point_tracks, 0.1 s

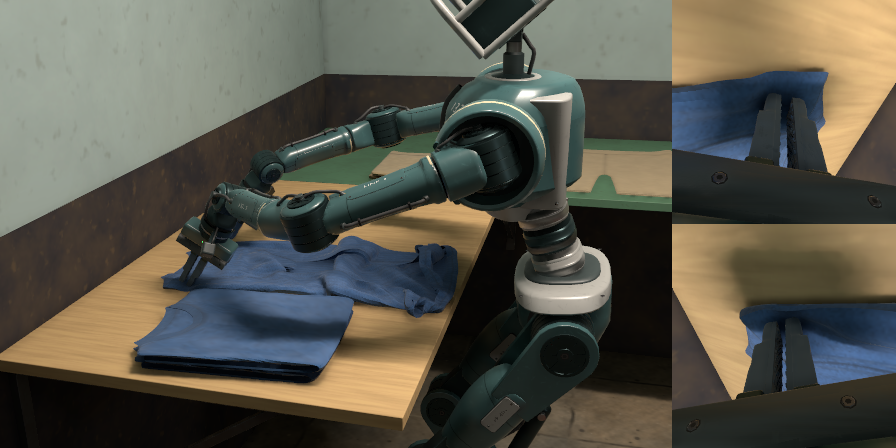R -260 37 1959, -51 79 35, 84 54 -2, 5. L -307 112 1746, -48 76 43, -84 -54 1, 7. Base. Camera 1489, -3 -94 -33
0: (247.7, 197.5, 1.917)
1: (218.9, 235.7, 1.959)
2: (228.1, 241.7, 1.959)
10: (211.6, 232.9, 1.694)
11: (181.8, 273.2, 1.746)
12: (192.9, 280.3, 1.746)
base: (0.000, 0.000, 0.000)

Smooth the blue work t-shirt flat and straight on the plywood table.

0: (242.4, 198.0, 1.921)
1: (213.4, 235.9, 1.963)
2: (223.3, 242.4, 1.963)
10: (205.6, 234.1, 1.698)
11: (175.7, 274.1, 1.749)
12: (187.3, 281.5, 1.749)
